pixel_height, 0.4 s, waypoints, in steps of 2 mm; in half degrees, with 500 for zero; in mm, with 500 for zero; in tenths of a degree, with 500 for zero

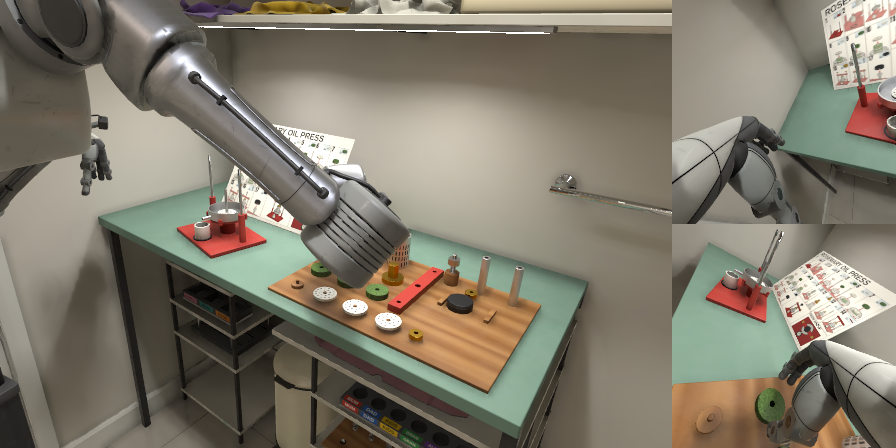R -18 464 927, -1 100 -1, -24 1 97, 59, tips 12 13 134, 25 88 136, 7 89 135, -11 44 71. L -569 338 1029, 0 100 0, 17 0 -99, 104, tips 9 10 133, 25 -112 135, 6 -113 135, -11 -113 131. Base. Camera 1370, 1 38 92, 100 -3 0

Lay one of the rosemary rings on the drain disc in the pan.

R320263440501500500499t500501500i500499500m500500501r500500500 L096181516500500500500 B500500500
